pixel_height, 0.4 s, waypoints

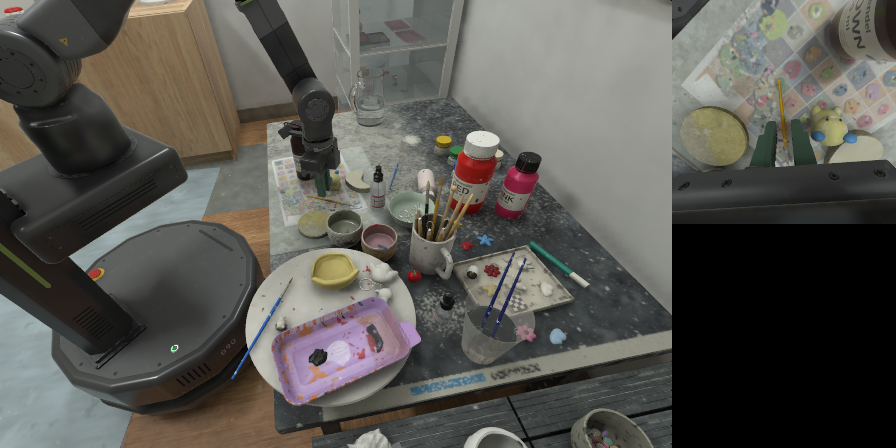R -67 510 635, -1 100 0, 37 0 93, 16. Camera 548, -5 71 71, 100 7 0

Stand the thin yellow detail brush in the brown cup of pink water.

R324196011500500500500
